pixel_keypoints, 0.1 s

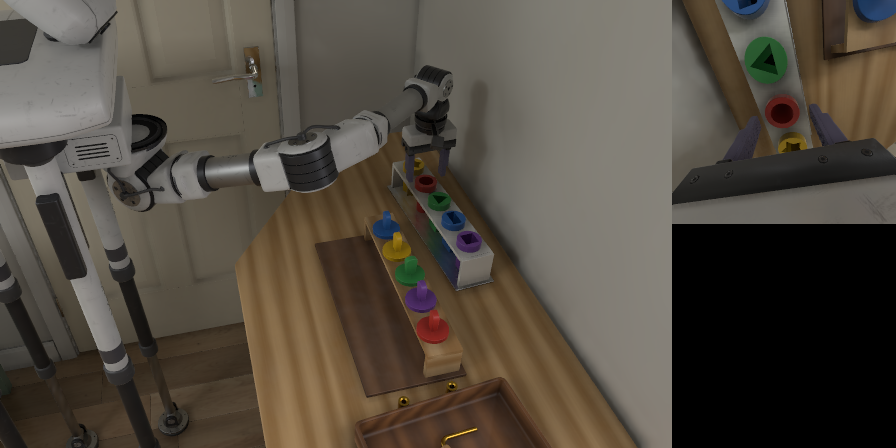R 206 -117 1433, 2 77 64, -96 19 -21, 68. Camera 943, -1 -77 -64

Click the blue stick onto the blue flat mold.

R587341469602406471565417470
